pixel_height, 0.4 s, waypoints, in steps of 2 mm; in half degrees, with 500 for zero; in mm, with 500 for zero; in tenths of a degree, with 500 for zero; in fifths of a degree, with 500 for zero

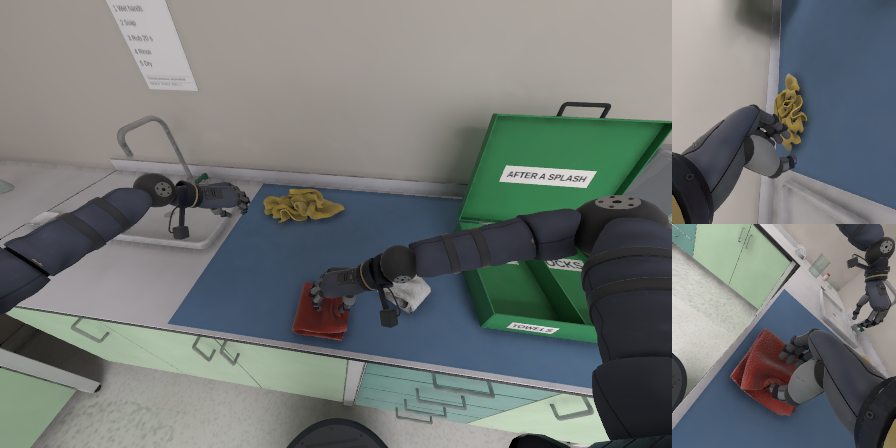R -13 530 267, -17 99 2, -98 -17 10, 41, tips 15 19 124, 21 74 125, 4 75 125, -13 75 122, -27 76 109. L -310 442 528, -11 86 50, -92 10 -37, 26, tips 15 -26 125, 21 -67 125, 4 -67 125, -12 -68 121, -28 -70 109. Base. Head -6 43. Camera 1477, 0 68 73, 100 0 0

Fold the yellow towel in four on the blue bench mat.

R333297496500500500505t500497500i500503500m500503500r500503500l500504500 L234211517500500500501t500500499i500501499m500500500r500499500l500499500 B500500500
